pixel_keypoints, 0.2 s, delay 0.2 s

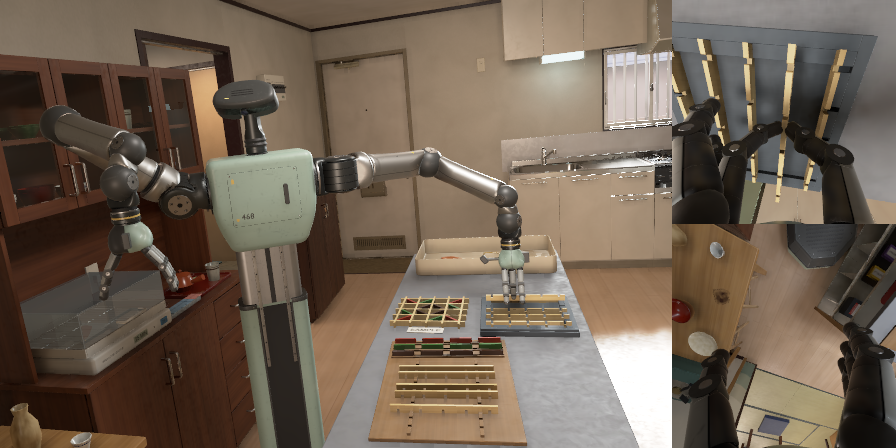R -434 140 1189, 11 97 20, 97 -15 20, 126, tips 0 -75 145, 23 74 147, 0 74 147, -23 74 147. L 565 222 1712, 9 99 9, 28 -12 95, 0, tips 0 10 144, 23 -78 145, 0 -7 146, -23 -84 143. Base. Camera 687, -11 -97 -20

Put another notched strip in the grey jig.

R294514500269601500338584500 L673548500675602500675605500t500482491i500500500m500528483r500495497 B500500500
